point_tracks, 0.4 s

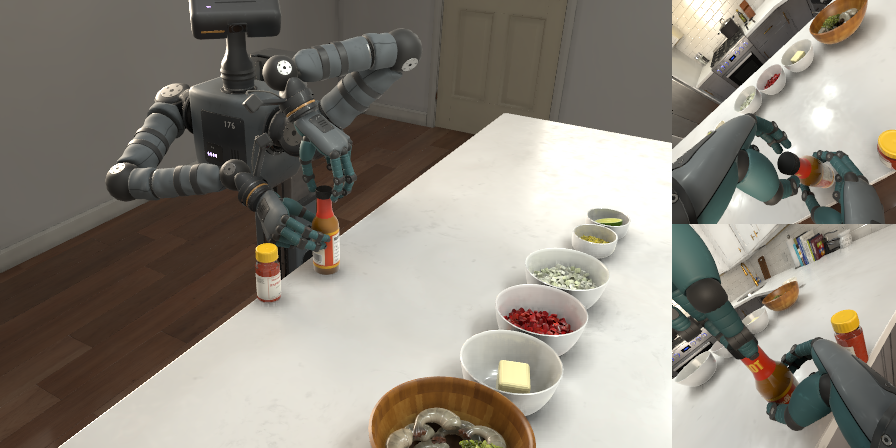R -25 17 1260, 91 40 14, -7 47 -88, 44, tips 15 17 124, 23 76 125, 6 76 125, -10 43 56, -22 42 51. L -21 -63 1217, 0 88 47, -83 -26 50, 39, tips 15 -20 124, 24 -74 126, 6 -74 126, -10 -40 66, -21 -40 59. Camera 684, 0 -88 -47
0: (263.0, 206.5, 1.243)
1: (323.1, 224.2, 1.288)
2: (320.1, 240.4, 1.232)
3: (0.015, 0.017, 0.124)
4: (0.023, 0.076, 0.125)
5: (0.006, 0.076, 0.125)
6: (-0.010, 0.043, 0.056)
7: (-0.022, 0.042, 0.051)
10: (323.0, 125.5, 1.161)
11: (310.5, 184.5, 1.232)
12: (337.0, 192.1, 1.202)
13: (0.015, -0.020, 0.124)
14: (0.024, -0.074, 0.126)
15: (0.006, -0.074, 0.126)
16: (-0.010, -0.040, 0.066)
17: (-0.021, -0.040, 0.059)

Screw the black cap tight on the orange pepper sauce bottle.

0: (263.0, 206.8, 1.243)
1: (322.8, 226.3, 1.282)
2: (320.5, 238.8, 1.238)
3: (0.018, 0.052, 0.113)
4: (0.022, 0.058, 0.121)
5: (0.006, 0.058, 0.120)
6: (-0.011, 0.042, 0.056)
7: (-0.021, 0.042, 0.051)
10: (323.9, 126.1, 1.161)
11: (308.2, 188.4, 1.219)
12: (340.3, 189.5, 1.215)
13: (0.015, -0.021, 0.124)
14: (0.023, -0.074, 0.126)
16: (-0.010, -0.040, 0.065)
17: (-0.021, -0.039, 0.060)
